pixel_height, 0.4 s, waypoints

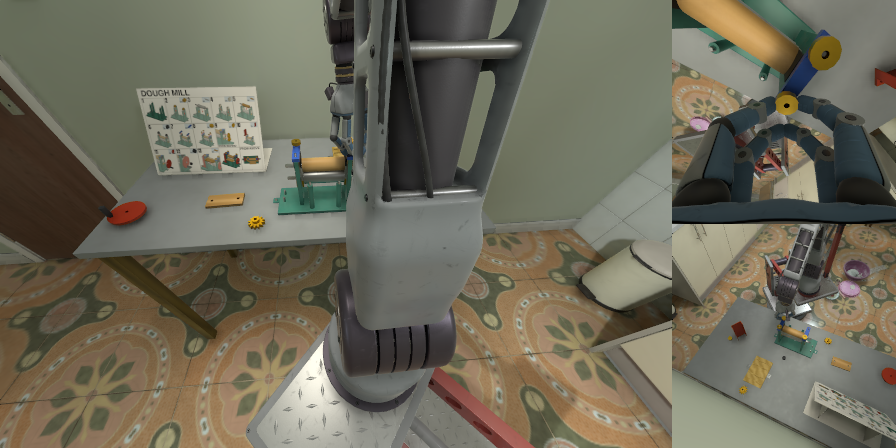R 46 287 526, 11 99 -13, 78 0 63, 18, tips 18 -14 146, 18 21 146, -18 4 145, -18 -5 145. Base. Head -51 47. Camera 480, 0 73 68, 100 0 0

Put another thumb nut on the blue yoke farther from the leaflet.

R347150192500609501485t500532481i500454471m500459466r500541467 B500500500 E501500
